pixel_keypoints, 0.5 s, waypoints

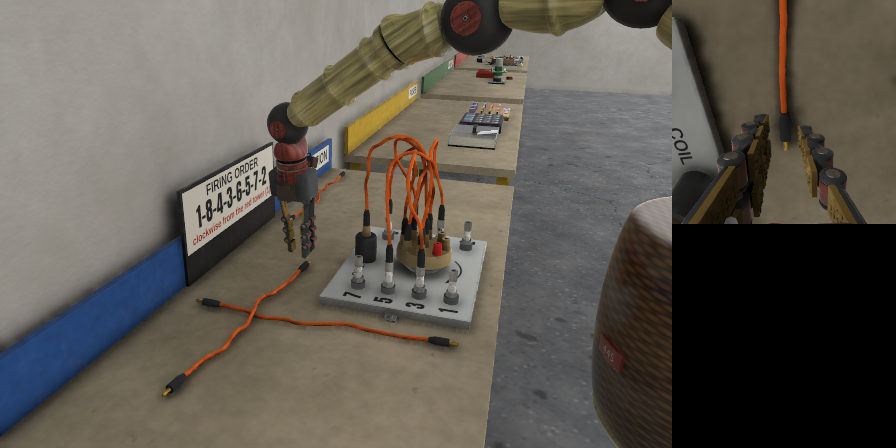R -80 44 1233, 5 87 49, -92 -15 36, 27. Base. Camera 572, 1 -93 -37

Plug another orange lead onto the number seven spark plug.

R460487521473559520455554520
